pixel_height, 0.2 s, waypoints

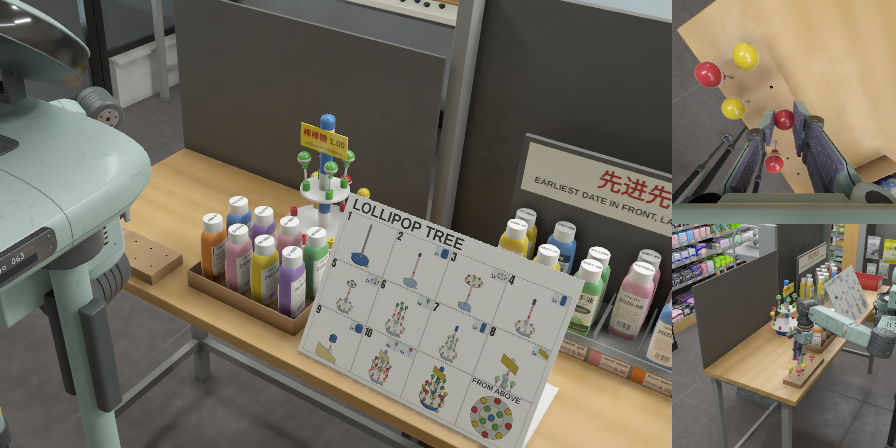R -421 859 1315, -3 99 13, 89 -3 45, 23. Base. Camera 946, 2 55 83, 100 -4 0

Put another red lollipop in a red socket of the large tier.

R115210087500500500492 B500500500
